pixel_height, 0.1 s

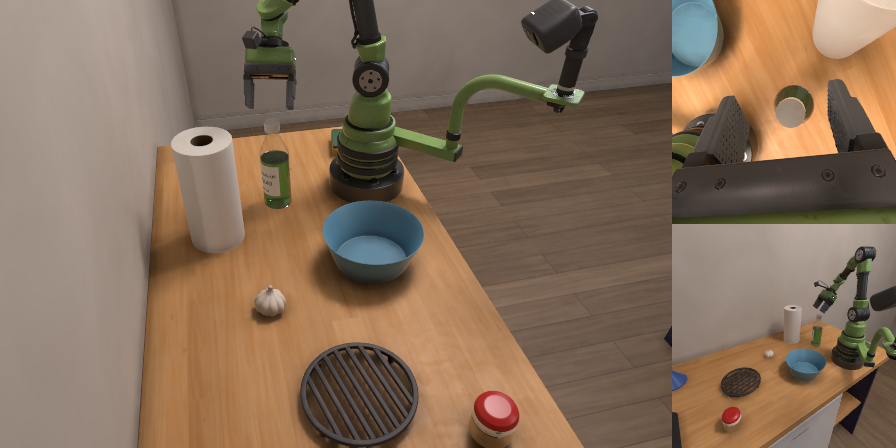R -131 456 965, -3 82 -58, -100 0 6, 70. Camera 707, 0 62 78, 100 0 0

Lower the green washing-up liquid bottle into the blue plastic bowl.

R269103249500500500500
